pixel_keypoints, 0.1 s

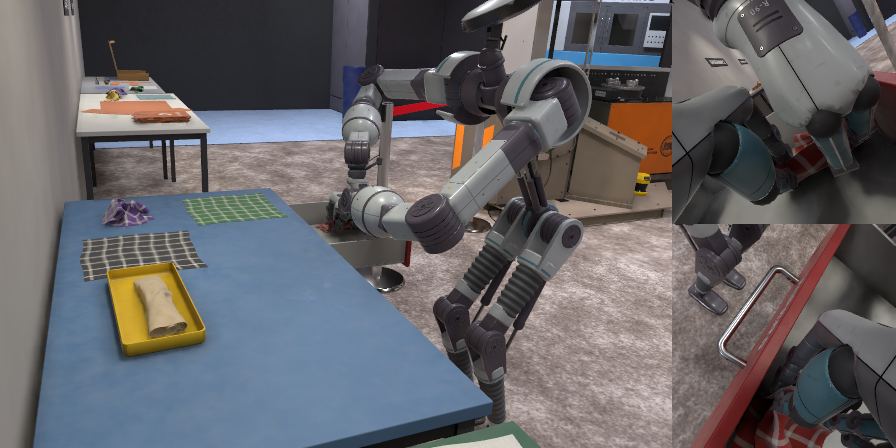R 74 -11 2078, -25 69 68, 30 72 -62, 0, tips 19 47 153, 31 62 154, 5 63 154. L -2 -7 2040, -22 68 70, 32 73 -61, 0, tips 22 -43 153, 31 -64 155, 6 -61 154. Base. Camera 1433, 4 -94 -33

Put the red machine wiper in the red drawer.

R530462496519494496521500496t506530487i498480491m501490494 L507463496500502496499496496t503467486i498523490m500509495 B500500500
